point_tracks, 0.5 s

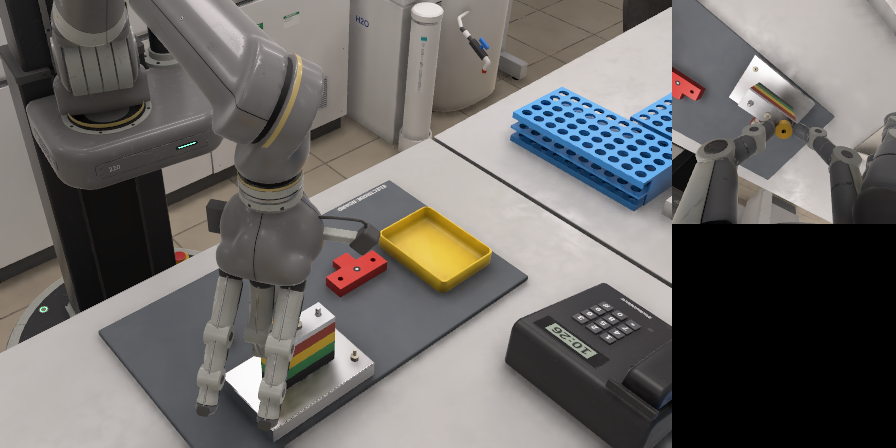R -62 106 859, -1 76 65, -25 62 -74, 22, tips 0 -24 176, 30 125 156, 0 22 178, -30 125 157. Base. Camera 769, 2 -76 -65
0: (272.5, 238.1, 0.781)
1: (282.4, 308.8, 0.875)
2: (270.4, 337.3, 0.843)
3: (0.000, -0.024, 0.176)
4: (0.030, 0.125, 0.156)
5: (0.000, 0.022, 0.178)
6: (-0.030, 0.125, 0.157)
base: (0.000, 0.000, 0.000)

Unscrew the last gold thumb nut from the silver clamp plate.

0: (271.6, 237.9, 0.781)
1: (270.5, 315.7, 0.866)
2: (281.5, 329.2, 0.851)
3: (0.000, -0.009, 0.171)
4: (0.030, 0.112, 0.166)
5: (0.000, 0.002, 0.170)
6: (-0.030, 0.112, 0.167)
